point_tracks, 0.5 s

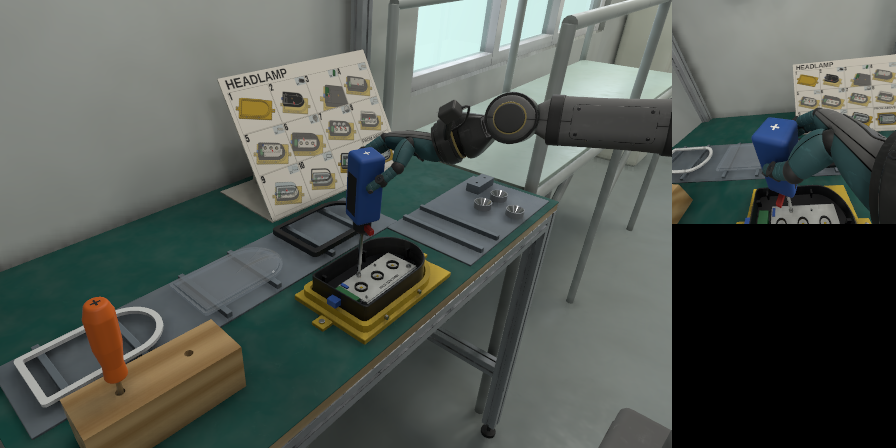R 42 -67 715, -72 69 4, -44 -50 74, 36, tips 13 15 105, 19 63 105, 5 63 105. Base. Camera 507, 1 -86 -51
0: (423.2, 119.6, 0.710)
1: (373.0, 185.8, 0.694)
2: (354.5, 169.4, 0.735)
3: (0.013, 0.015, 0.105)
4: (0.019, 0.063, 0.105)
5: (0.005, 0.063, 0.105)
base: (0.000, 0.000, 0.000)

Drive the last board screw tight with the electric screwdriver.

0: (422.6, 121.4, 0.711)
1: (370.1, 185.4, 0.701)
2: (356.6, 173.4, 0.731)
3: (0.015, 0.054, 0.090)
4: (0.017, 0.044, 0.100)
5: (0.005, 0.043, 0.097)
